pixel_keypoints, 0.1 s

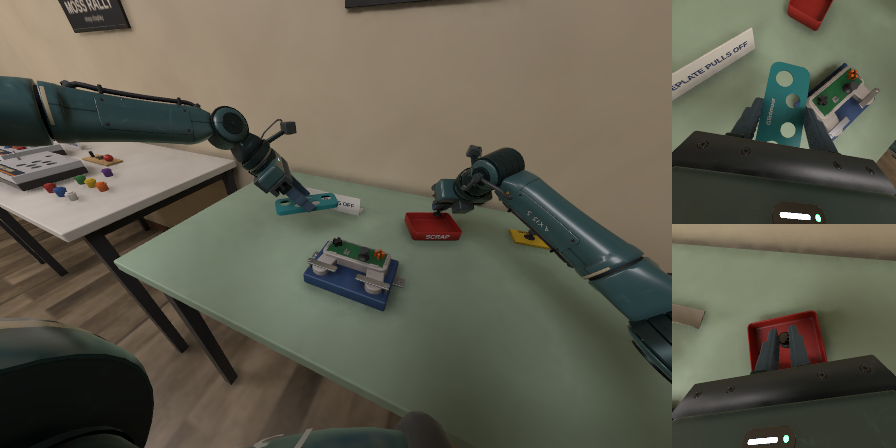R 280 -49 600, -2 23 97, 100 1 2, 15. L -70 -58 523, 61 54 59, 27 56 -78, 56. Base. Head 18 35. Camera 390, 0 -81 -58

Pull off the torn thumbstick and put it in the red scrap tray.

R629448508599473507607474506 L429408500472472508467452493 B500500500
